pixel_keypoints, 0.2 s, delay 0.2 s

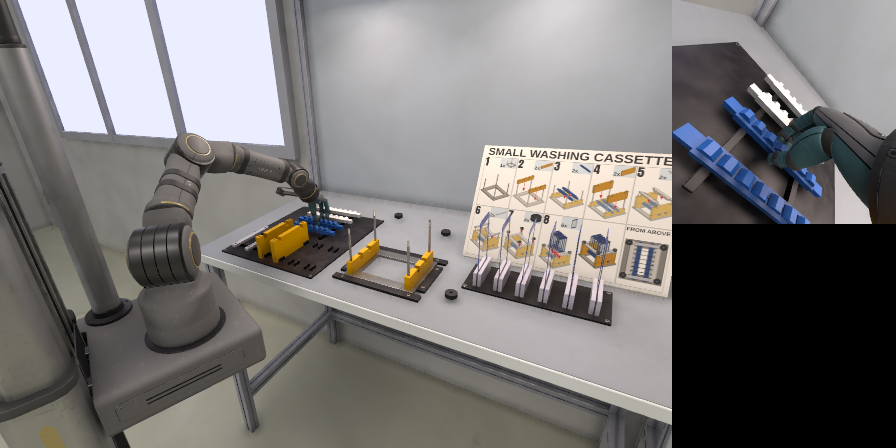R -52 -8 1233, 8 91 40, 57 -37 74, 11, tips 13 28 106, 18 52 106, 4 51 106. Base. Camera 502, -8 -91 -40

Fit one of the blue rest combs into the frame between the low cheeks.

R479424488480480492484477485t500521493i499488496m501490496
